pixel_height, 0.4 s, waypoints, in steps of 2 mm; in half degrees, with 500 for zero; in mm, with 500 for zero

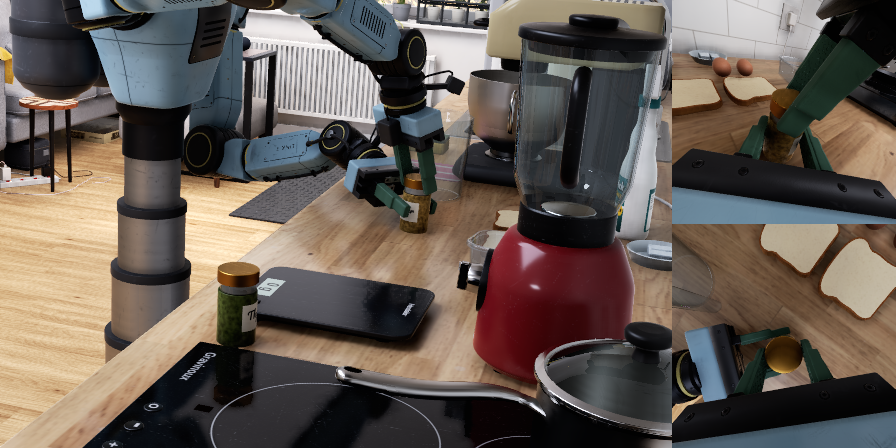R 152 379 1542, 25 95 16, 55 0 -84, 46. L 153 420 1543, 54 26 -80, -83 -1 -56, 42. Camera 1368, 2 28 96, 100 -7 0

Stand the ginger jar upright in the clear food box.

R418180495500501501490 L415206474500499501530
